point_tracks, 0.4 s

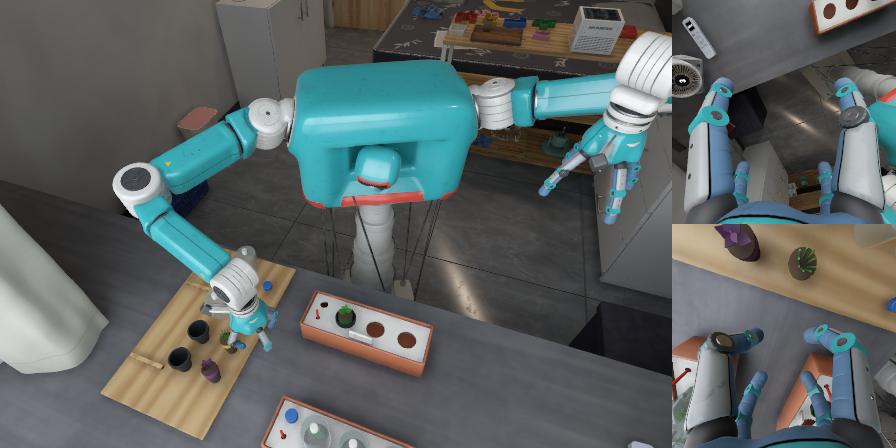R -182 254 899, 4 68 73, 75 -51 43, 62, tips 0 -38 124, 37 0 123, 0 37 123, -37 0 123. L 430 -63 670, 4 68 73, -100 7 -1, 126, tips 0 73 123, 73 0 123, 0 -73 123, -73 0 123. Base. Camera 967, -4 -68 -73
0: (244.5, 306.3, 0.811)
1: (240.5, 345.1, 0.882)
2: (270.2, 322.7, 0.917)
3: (0.000, -0.038, 0.124)
4: (0.037, 0.000, 0.123)
5: (0.000, 0.037, 0.123)
6: (-0.037, 0.000, 0.123)
10: (621.1, 125.5, 0.582)
11: (544.1, 188.9, 0.670)
12: (628.7, 182.9, 0.671)
13: (0.000, 0.073, 0.123)
14: (0.073, 0.000, 0.123)
15: (0.000, -0.073, 0.123)
16: (-0.073, 0.000, 0.123)
base: (0.000, 0.000, 0.000)

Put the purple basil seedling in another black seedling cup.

0: (200.0, 324.3, 0.799)
1: (199.4, 362.1, 0.870)
2: (231.1, 338.9, 0.905)
4: (0.038, 0.000, 0.123)
5: (0.000, 0.038, 0.123)
6: (-0.038, 0.000, 0.123)
10: (621.1, 125.5, 0.582)
11: (544.1, 188.9, 0.670)
12: (628.8, 182.9, 0.671)
